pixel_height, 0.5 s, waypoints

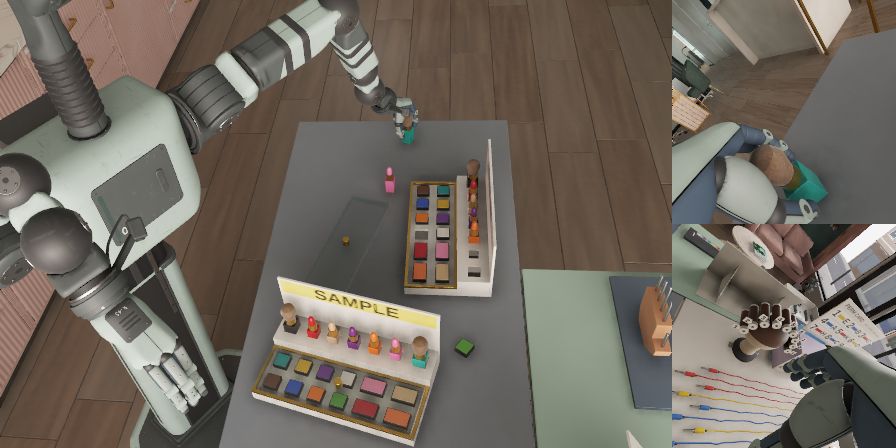R -266 671 419, 0 100 0, 75 0 -66, 81, tips 13 -10 103, 18 89 104, 3 90 105, -11 90 102. L 68 1084 1337, 15 99 -9, -50 0 -86, 39, tips 12 -14 105, 20 -65 105, 6 -65 105, -8 -34 55. Base. Camera 1120, -8 72 69, 99 10 0

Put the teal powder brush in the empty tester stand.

R170368449 L406128036500500500483t500491500i500509500m500509500r500500500 B500500500
